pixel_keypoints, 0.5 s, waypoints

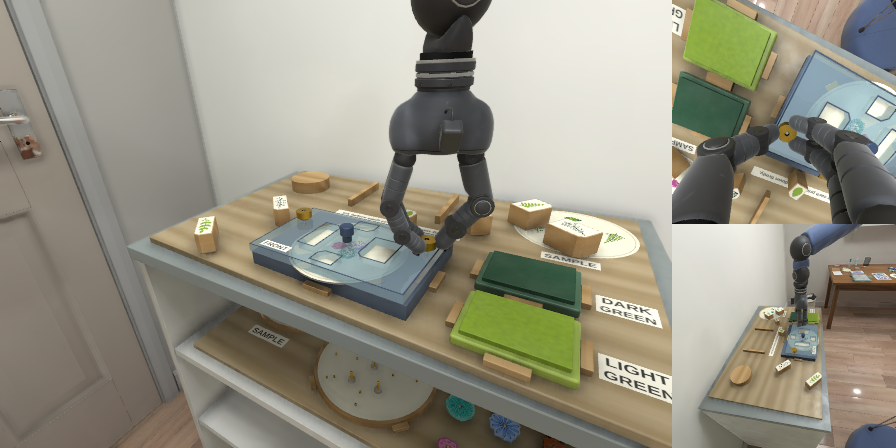R 122 14 437, 4 90 43, -98 -5 20, 10, tips 0 -17 175, 15 15 177, -15 17 177. Camera 276, -5 -90 -43

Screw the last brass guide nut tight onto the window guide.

R600376499598519489586510511t500525488i500482492m500480492
